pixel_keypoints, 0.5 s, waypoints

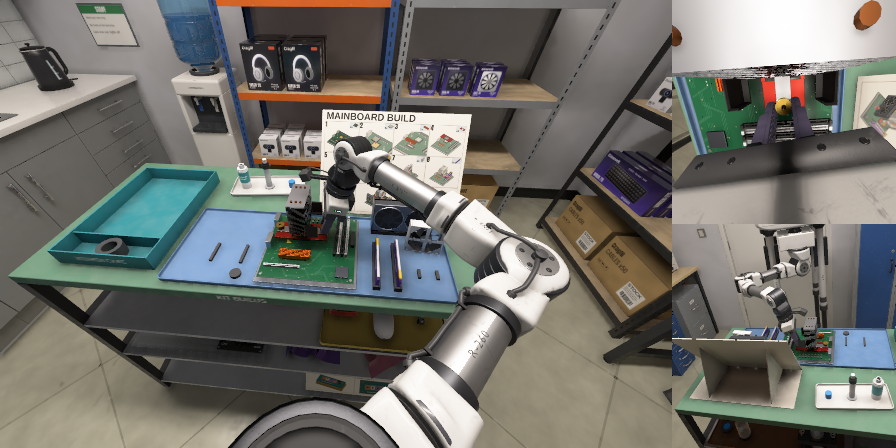R -29 4 702, -29 68 67, -6 -71 70, 21. Base. Head -11 43. Camera 539, 0 -73 -68

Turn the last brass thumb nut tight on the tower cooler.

R501450500482502509493500491 B500500500
